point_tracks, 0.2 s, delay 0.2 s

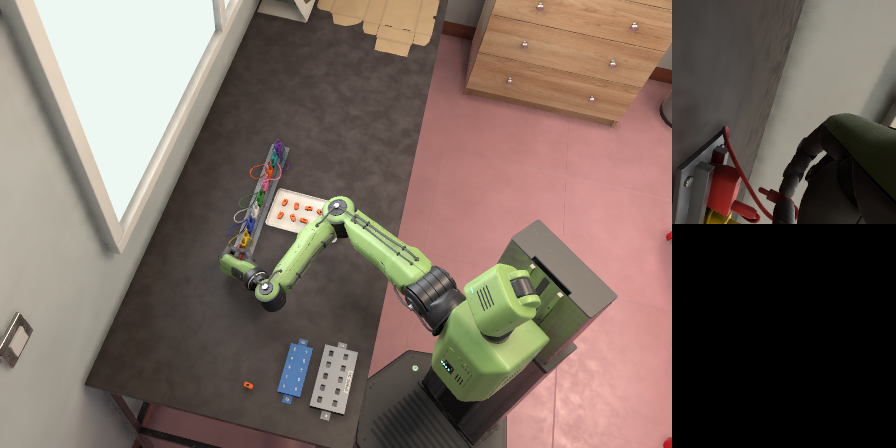R -275 64 1823, -2 -64 77, -100 -5 -6, 0, tips 18 38 106, 20 56 108, 7 45 62, -10 43 55. Base. Camera 1669, 7 -53 -84
0: (231.7, 276.4, 1.731)
1: (239.8, 246.3, 1.823)
2: (232.6, 245.9, 1.822)
3: (0.018, 0.038, 0.106)
4: (0.020, 0.056, 0.108)
5: (0.007, 0.045, 0.062)
6: (-0.010, 0.043, 0.055)
base: (0.000, 0.000, 0.000)

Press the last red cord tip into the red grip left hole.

0: (231.9, 276.7, 1.731)
1: (239.7, 246.7, 1.824)
2: (232.3, 246.4, 1.823)
3: (0.019, 0.043, 0.103)
4: (0.020, 0.050, 0.104)
5: (0.007, 0.044, 0.063)
6: (-0.010, 0.042, 0.056)
